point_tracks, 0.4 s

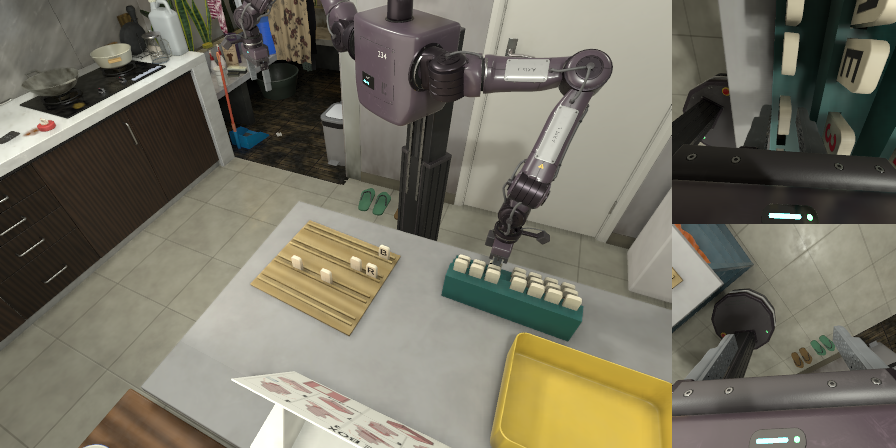R -263 -499 1345, 7 72 69, -55 -55 63, 110. L 466 118 1119, 6 72 69, -48 63 -61, 28. Base. Camera 943, -6 -72 -69
0: (252.4, 44.8, 1.262)
1: (267.9, 86.6, 1.304)
2: (252.1, 74.7, 1.385)
10: (505.1, 234.8, 1.036)
11: (493.2, 269.4, 1.104)
12: (496.8, 258.0, 1.133)
base: (0.000, 0.000, 0.000)

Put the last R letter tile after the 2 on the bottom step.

0: (252.4, 44.8, 1.262)
1: (267.9, 86.5, 1.304)
2: (252.1, 74.7, 1.386)
10: (505.8, 232.3, 1.030)
11: (493.8, 267.3, 1.098)
12: (497.5, 255.9, 1.127)
